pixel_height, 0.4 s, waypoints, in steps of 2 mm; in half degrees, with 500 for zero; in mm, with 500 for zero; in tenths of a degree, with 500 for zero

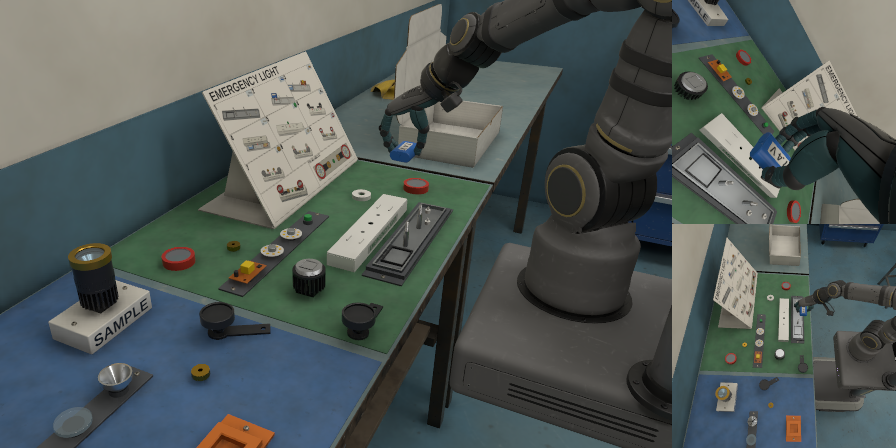R 120 351 941, 8 99 15, -89 0 46, 30, tips 13 18 105, 20 60 105, 5 60 105. Base. Camera 1357, 1 47 88, 100 -1 0

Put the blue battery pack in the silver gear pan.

R400204449500500500485t501513498i500493498m500494498 B500500500
